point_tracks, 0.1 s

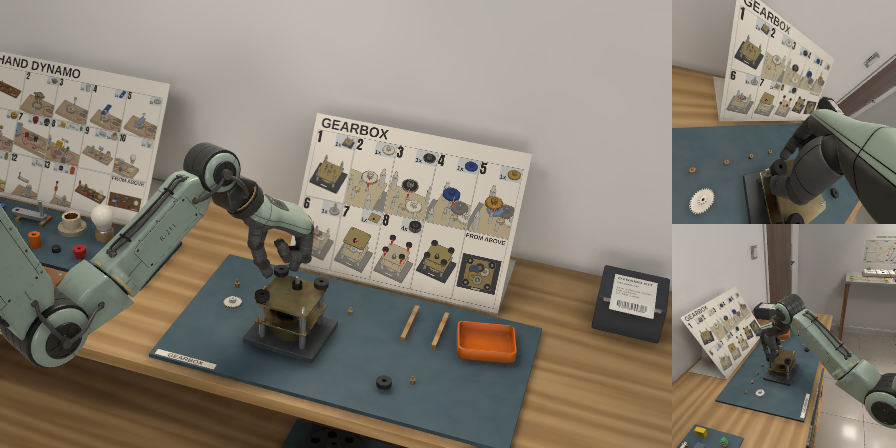R -96 72 1693, -3 84 54, 91 -20 36, 15, tips 19 32 148, 21 81 150, 8 51 87, -13 48 79. Camera 1944, 4 -85 -53
0: (280.0, 206.0, 1.628)
1: (270.5, 266.7, 1.687)
2: (289.2, 262.5, 1.699)
3: (0.019, 0.032, 0.148)
4: (0.021, 0.081, 0.150)
5: (0.008, 0.051, 0.087)
6: (-0.013, 0.048, 0.079)

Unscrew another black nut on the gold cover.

0: (279.5, 205.4, 1.630)
1: (269.7, 264.9, 1.692)
2: (289.8, 264.1, 1.695)
5: (0.008, 0.051, 0.088)
6: (-0.014, 0.048, 0.079)
